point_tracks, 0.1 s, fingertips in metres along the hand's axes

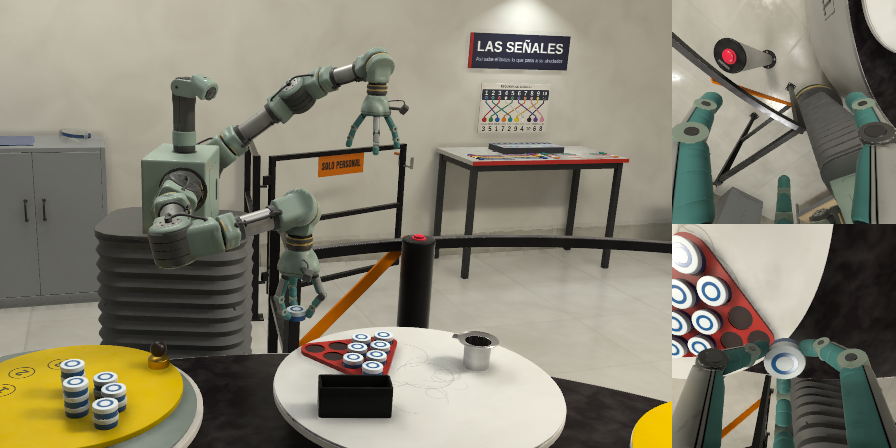R -88 196 1684, -5 96 26, -97 -11 23, 40, tips 0 -27 146, 25 14 146, -25 14 146. L 111 -229 2186, -4 96 26, 2 26 -97, 142, tips 0 82 147, 71 -41 147, -71 -41 147. Base. Camera 837, 4 -97 -26
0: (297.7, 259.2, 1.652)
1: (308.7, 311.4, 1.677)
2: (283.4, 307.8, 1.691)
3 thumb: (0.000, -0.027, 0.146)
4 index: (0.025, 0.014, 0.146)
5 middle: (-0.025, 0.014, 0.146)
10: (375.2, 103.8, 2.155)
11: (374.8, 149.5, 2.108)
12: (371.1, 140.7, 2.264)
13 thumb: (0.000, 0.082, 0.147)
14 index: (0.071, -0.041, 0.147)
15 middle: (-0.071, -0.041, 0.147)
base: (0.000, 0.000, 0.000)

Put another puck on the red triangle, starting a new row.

0: (321.4, 257.5, 1.686)
1: (329.0, 308.3, 1.712)
2: (310.0, 305.9, 1.722)
3 thumb: (0.000, -0.018, 0.143)
4 index: (0.013, 0.007, 0.141)
5 middle: (-0.013, 0.008, 0.142)
10: (375.1, 103.8, 2.155)
11: (374.8, 149.4, 2.108)
12: (371.1, 140.7, 2.264)
base: (0.000, 0.000, 0.001)
